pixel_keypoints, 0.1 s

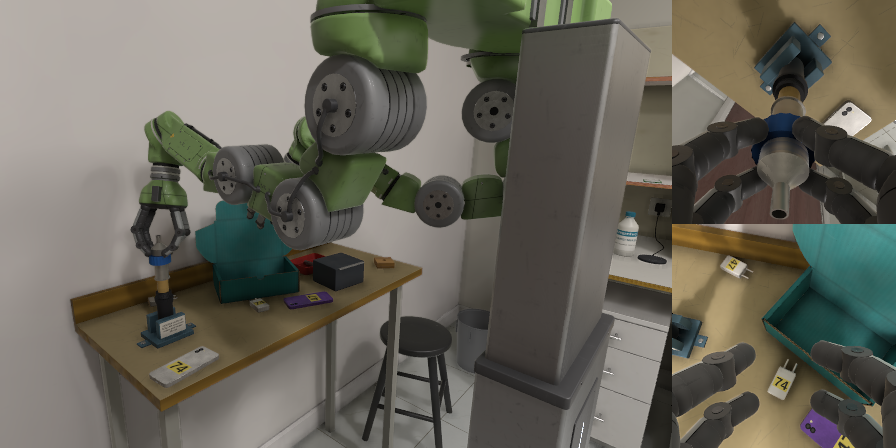R -179 -17 1036, -52 72 45, 45 -22 87, 35, tips 18 -26 147, 18 25 147, -18 26 147, -18 -25 146. L -378 56 908, -7 100 0, 100 7 3, 14, tips 21 12 144, 18 -18 146, -18 -18 146, -18 17 146. Base. Camera 492, 2 -97 -25

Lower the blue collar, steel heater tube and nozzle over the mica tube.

R449432500421491503432485497t500500500i500501500m500500500r500500499 L330465505330549505321547505t497471482i500546468m500544469r500456470 B500500500
